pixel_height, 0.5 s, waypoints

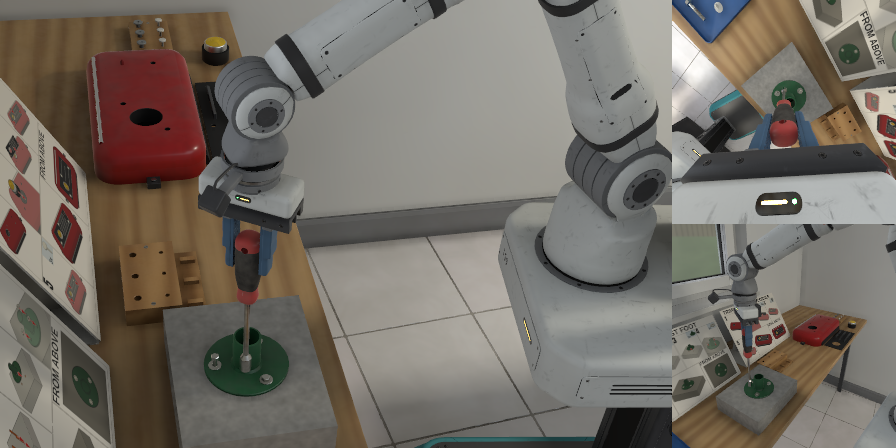R -46 773 884, -1 100 0, -95 -1 32, 31. Base. Camera 1065, 5 63 78, 100 -7 0

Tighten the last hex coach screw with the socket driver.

R218245293500387500469 B501500500
